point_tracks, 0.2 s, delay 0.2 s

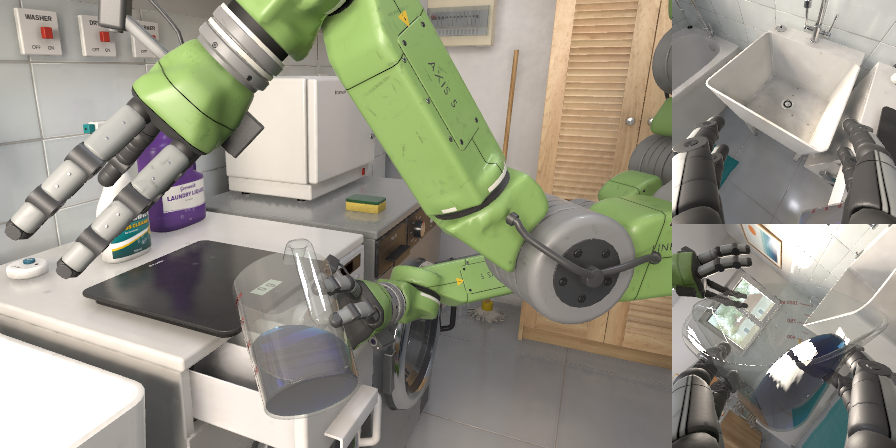R -41 124 575, -63 9 -77, -55 65 52, 113, tips 19 -67 148, 18 62 149, -18 57 147, -18 -62 147. L -182 -11 394, -71 69 16, -7 -29 96, 126, tips 18 74 147, 18 -74 147, -18 -74 147, -18 74 147. Camera 1211, 0 -96 -29
0: (361.7, 311.1, 0.668)
1: (331.5, 300.7, 0.540)
2: (269.2, 365.2, 0.610)
3: (0.019, -0.067, 0.148)
4: (0.018, 0.062, 0.149)
5: (-0.018, 0.057, 0.147)
6: (-0.018, -0.062, 0.147)
10: (200.3, 93.4, 0.375)
11: (126.5, 187.2, 0.464)
12: (52.0, 238.8, 0.325)
13: (0.018, 0.074, 0.147)
14: (0.018, -0.074, 0.147)
15: (-0.018, -0.074, 0.147)
16: (-0.018, 0.074, 0.147)

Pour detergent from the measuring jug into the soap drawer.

0: (361.8, 311.3, 0.668)
1: (326.3, 297.1, 0.546)
2: (272.6, 360.7, 0.603)
3: (0.018, -0.043, 0.152)
4: (0.017, 0.032, 0.153)
5: (-0.018, 0.013, 0.143)
6: (-0.019, -0.016, 0.145)
10: (201.2, 92.8, 0.375)
11: (127.2, 186.7, 0.464)
12: (52.9, 237.9, 0.325)
